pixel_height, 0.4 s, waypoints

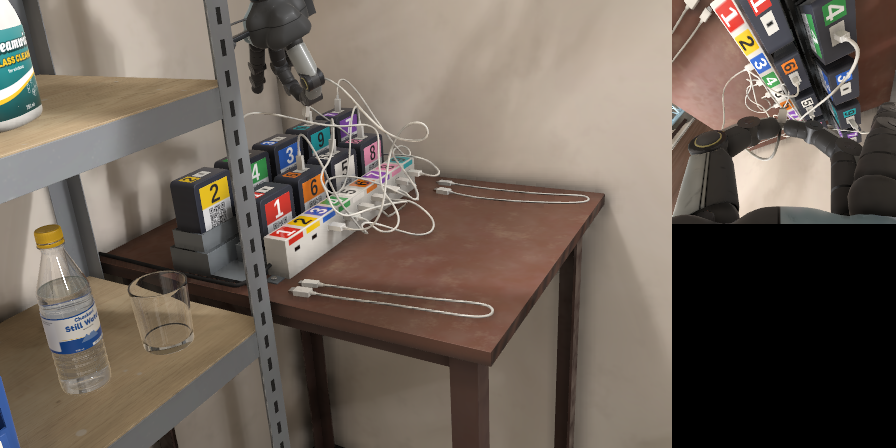R -74 240 1148, 20 96 19, -47 -8 88, 4, tips 0 -17 159, 30 121 160, 0 10 161, -30 126 156. Base. Camera 484, -3 37 93, 100 9 0

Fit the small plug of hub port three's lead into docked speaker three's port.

R288096234500450488496t500515490i500500500m500477485r500500500 B500500500
